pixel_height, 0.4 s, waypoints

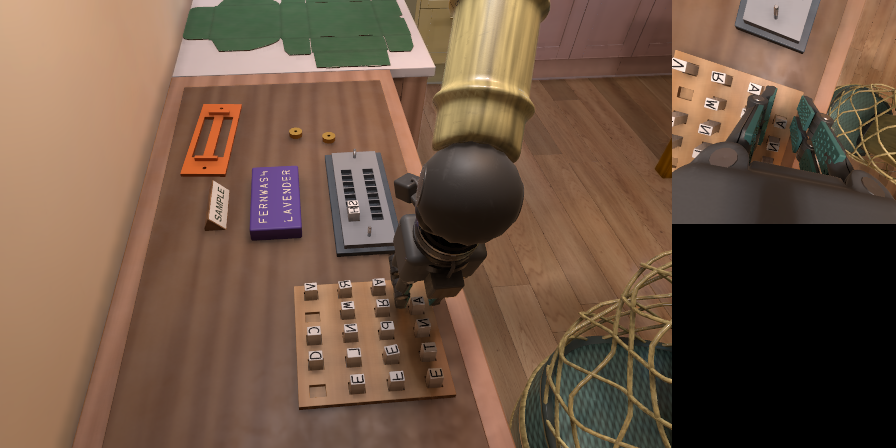R 104 504 411, -4 94 34, 99 0 12, 30. Camera 555, 1 70 71, 100 -1 0

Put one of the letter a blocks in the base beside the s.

R415282051499500500480
